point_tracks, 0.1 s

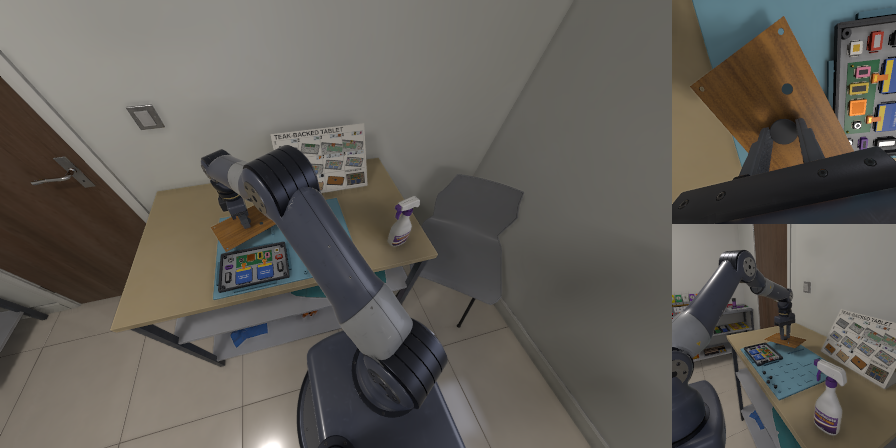R -306 -12 786, 0 63 78, 41 71 -57, 32. Base. Camera 675, 0 -63 -77
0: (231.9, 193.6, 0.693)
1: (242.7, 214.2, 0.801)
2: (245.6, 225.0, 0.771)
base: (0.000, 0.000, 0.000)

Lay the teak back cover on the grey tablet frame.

0: (232.3, 197.7, 0.682)
1: (241.4, 219.9, 0.785)
2: (248.0, 227.3, 0.765)
